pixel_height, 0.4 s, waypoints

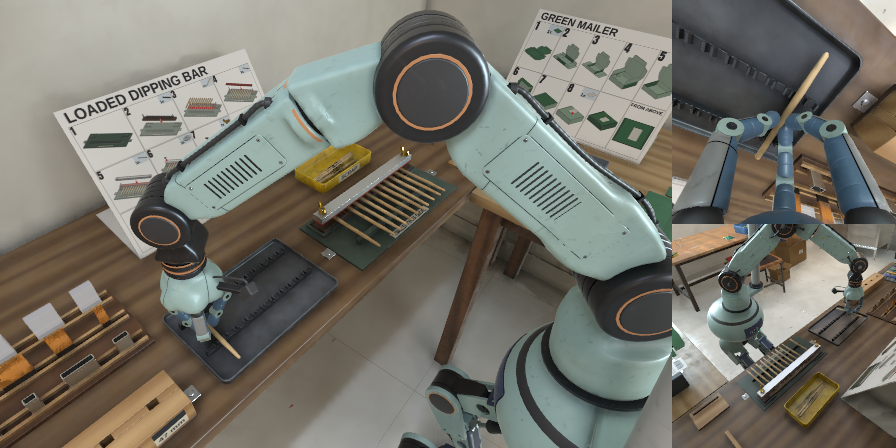R -206 610 410, -1 100 0, -66 -1 -75, 5, tips 0 -14 146, 8 6 145, -6 5 145. Base. Camera 634, 1 68 73, 100 -2 0

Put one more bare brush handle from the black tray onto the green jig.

R201307067500500500495t500507497i497496498m502494498 B500500500
